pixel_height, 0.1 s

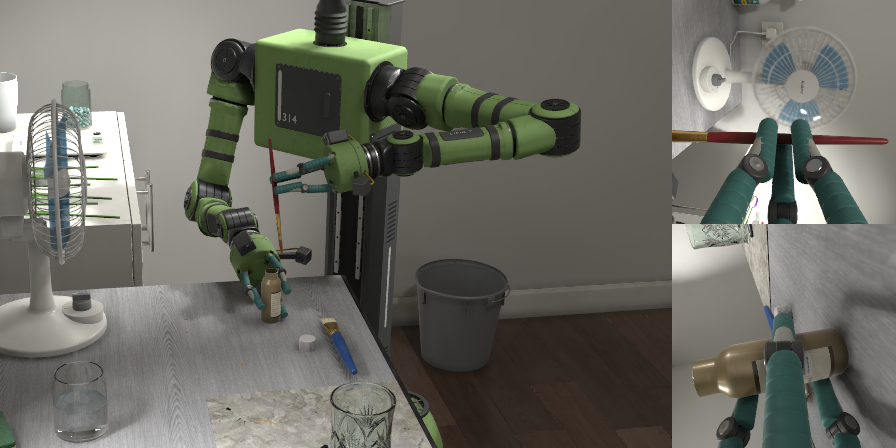R -73 857 1767, 37 24 -90, -54 84 0, 46. L -71 634 1763, -92 13 -36, 7 -87 -49, 13. Camera 895, 1 37 93, 100 -4 0

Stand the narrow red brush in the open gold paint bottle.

R275300038500500500487 L278182258499505505487
